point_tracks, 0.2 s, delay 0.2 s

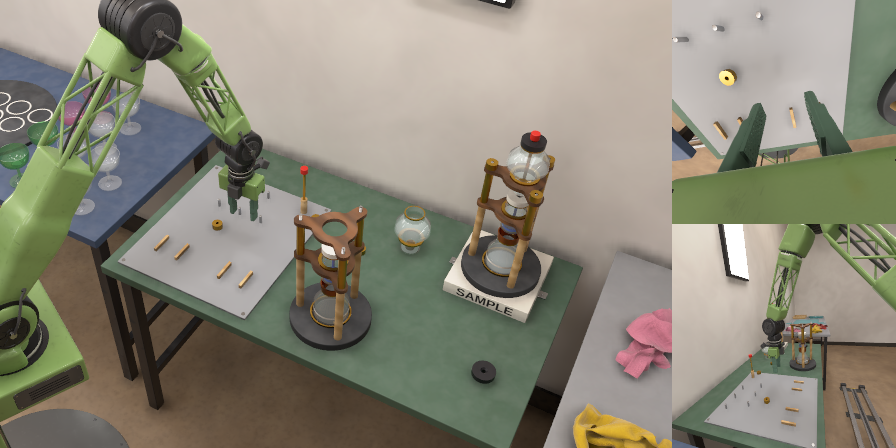R -245 -25 2080, -3 72 69, 90 32 -29, 51. Base. Camera 1556, 4 -72 -69
0: (240.6, 179.1, 1.996)
1: (231.4, 209.2, 2.090)
2: (254.6, 217.7, 2.069)
base: (0.000, 0.000, 0.000)

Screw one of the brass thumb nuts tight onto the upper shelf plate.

0: (220.5, 184.6, 2.075)
1: (211.1, 215.6, 2.162)
2: (236.1, 219.2, 2.155)
